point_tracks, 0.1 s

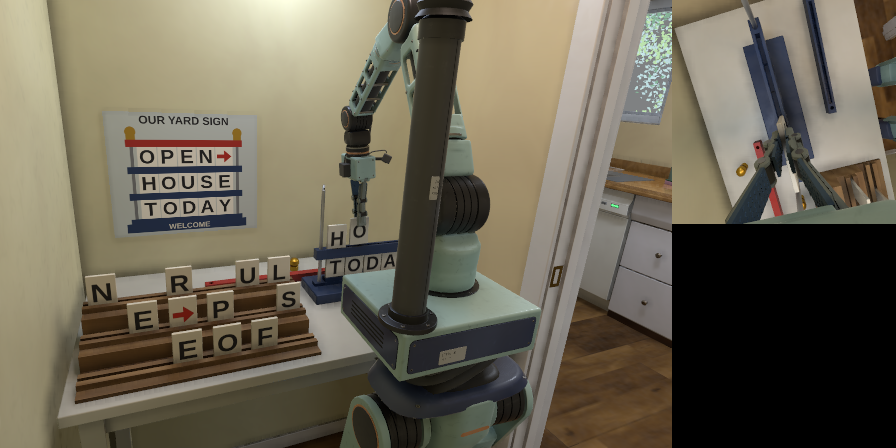R 68 -16 1232, 5 94 33, 40 29 -87, 7. Base. Camera 572, 6 -95 -30
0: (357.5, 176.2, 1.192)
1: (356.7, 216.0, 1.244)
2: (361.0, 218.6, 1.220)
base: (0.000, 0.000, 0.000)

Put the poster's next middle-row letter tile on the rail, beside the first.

0: (356.9, 175.9, 1.194)
1: (356.6, 215.9, 1.244)
2: (359.7, 217.9, 1.226)
